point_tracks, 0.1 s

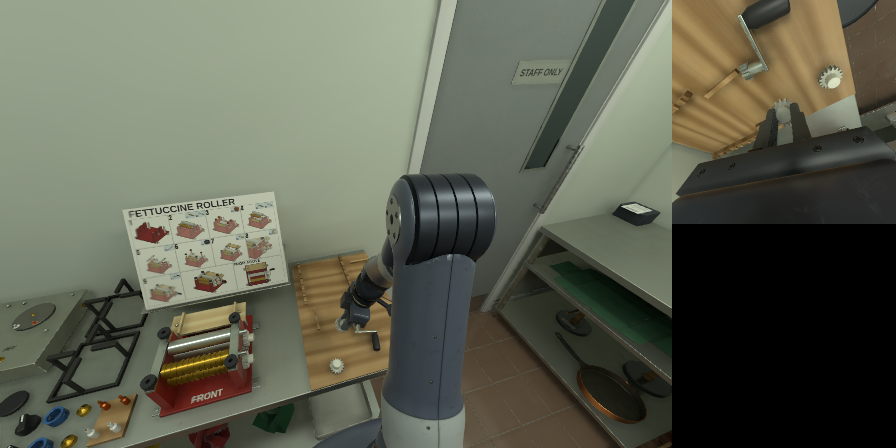R 28 287 712, -34 75 57, -5 59 -81, 20. Base. Camera 749, 0 -81 -59
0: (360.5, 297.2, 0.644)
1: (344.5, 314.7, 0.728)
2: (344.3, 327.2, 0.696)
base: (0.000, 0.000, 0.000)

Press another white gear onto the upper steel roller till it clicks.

0: (345.8, 298.7, 0.650)
1: (321.3, 316.0, 0.718)
2: (321.3, 325.3, 0.694)
